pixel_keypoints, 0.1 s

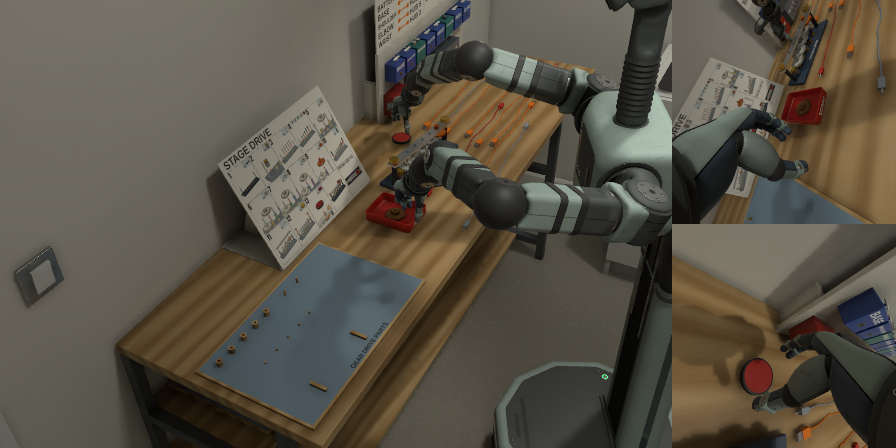R 192 -292 2208, 7 79 61, -31 -57 76, 70, tips 13 -2 105, 20 81 105, 5 80 106, -9 34 55. L 176 -31 1750, 6 78 62, 37 56 -74, 40, tips 13 -13 105, 20 -65 105, 6 -66 106, -9 -34 55. Base. Camera 1203, -7 -79 -62

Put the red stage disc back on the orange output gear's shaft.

R564305506575370507554349506t500499500i500500500m500500500r500500500 L574415500581490499568467502t500501500i500500500m500500500r500500500 B500500500
